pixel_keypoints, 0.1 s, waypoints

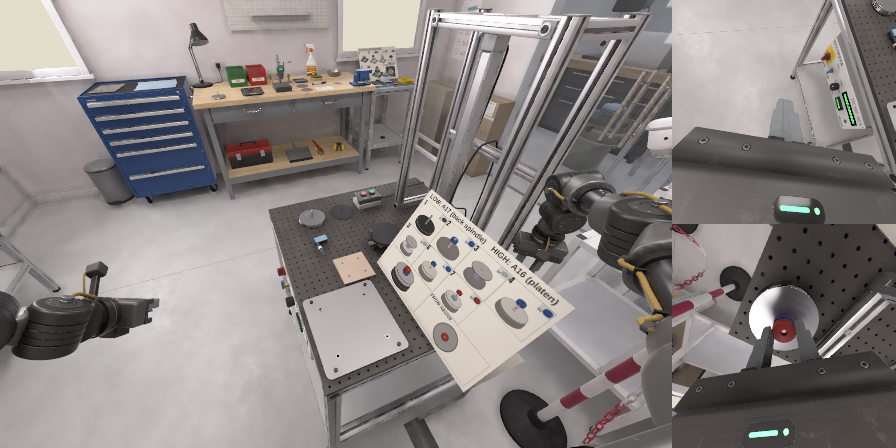R 556 136 781, 0 76 65, -91 -26 31, 31. L -427 184 609, 2 13 99, 100 2 -2, 0. Base. Camera 1478, 0 -76 -65

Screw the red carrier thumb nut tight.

R705522501694578482674555520 L271633502 B500500500
